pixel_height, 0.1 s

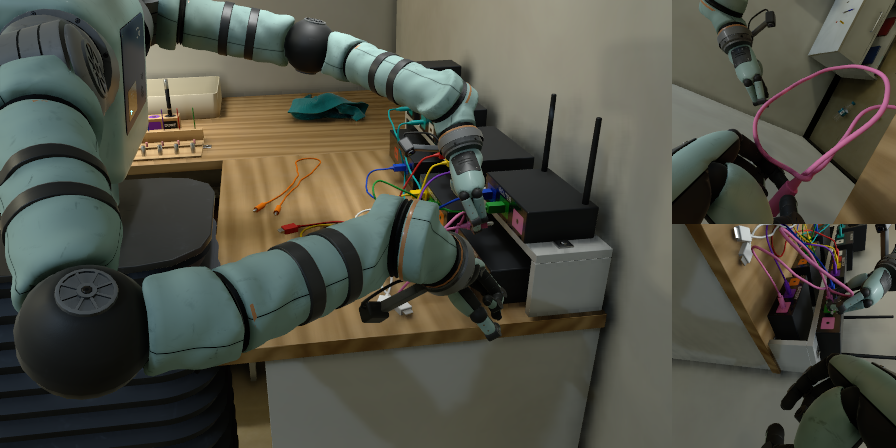R 178 411 593, 59 79 -18, 28 0 96, 8, tips 14 25 91, 15 54 92, 5 37 63. L 194 400 816, 25 96 -10, -1 10 99, 0, tips 14 -30 89, 16 -46 92, 5 -38 53. Base. Camera 531, -1 43 90, 100 2 0

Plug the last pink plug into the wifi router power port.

R500325121500500500501t500499500i500500500m500499500 L491229122500482499501t505477485i506523481m500500500 B500500500
